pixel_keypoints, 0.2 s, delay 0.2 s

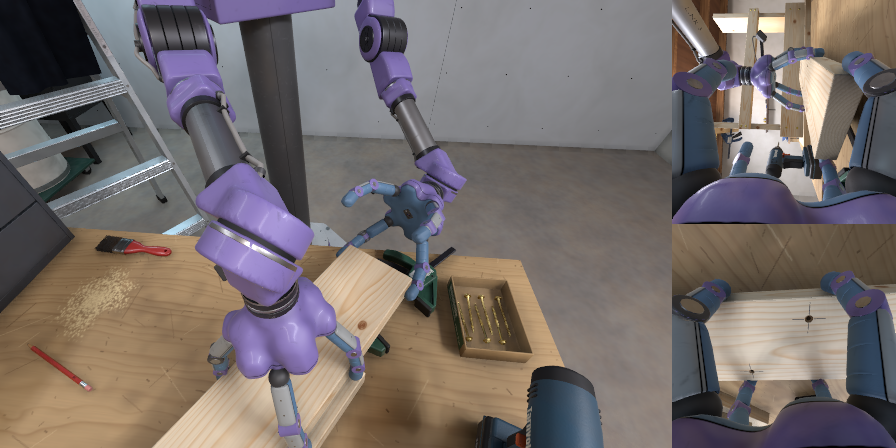R -65 214 461, 2 74 67, 100 -7 4, 175, tips 0 -102 180, 92 -19 181, -13 92 182, -99 17 180. L 76 37 548, -63 50 -59, -57 22 79, 183, tips 0 108 177, 95 0 180, 0 -95 180, -107 -6 177. Camera 1281, -1 -72 -70

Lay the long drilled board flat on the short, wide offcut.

R445648503397720500516706499t500520504i471517503m511470502r535486504 L574481500514539471575517538t500479504i479500502m500521502r530509505
